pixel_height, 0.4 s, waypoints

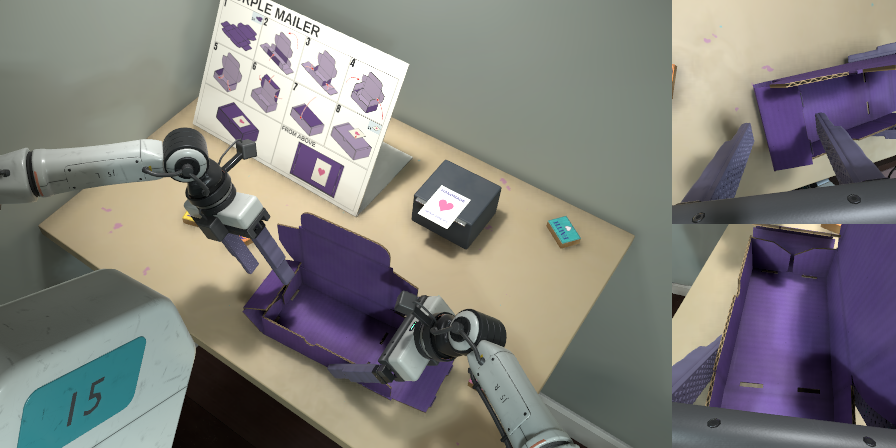R 21 1068 606, -61 70 38, 53 0 85, 120. L -126 997 698, 37 92 -12, 76 -38 -52, 72. Base. Camera 1087, -1 78 62, 100 1 0

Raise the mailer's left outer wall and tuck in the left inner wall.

R358339018499500499496 L264274067485504477478
